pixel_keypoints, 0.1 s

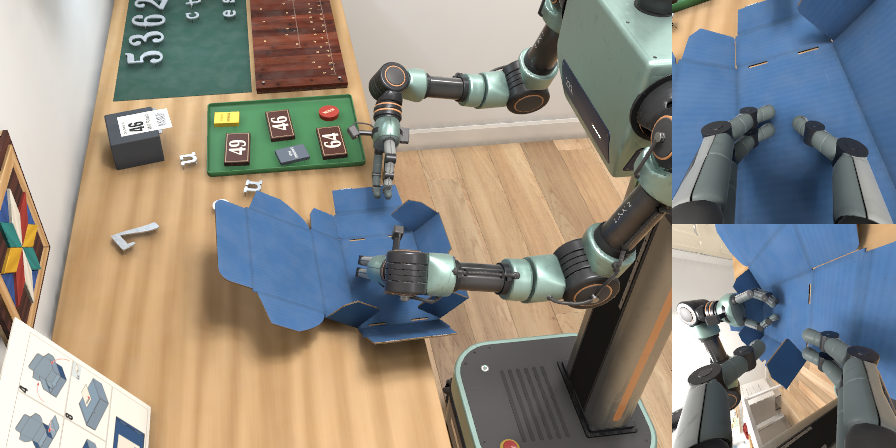R 101 -75 1591, -5 96 -27, -12 26 96, 40, tips 0 -29 145, 12 28 147, -12 28 147. L 88 91 1513, -12 5 99, 98 20 11, 19, tips 0 18 145, 12 -18 147, -12 -18 146. Base. Camera 1957, 0 -72 -69

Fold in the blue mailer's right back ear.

R527366509526441513519452509t500499500i500500500m500499499 L556575505556579505531571504t500513504i500500500m500500500 B500500500
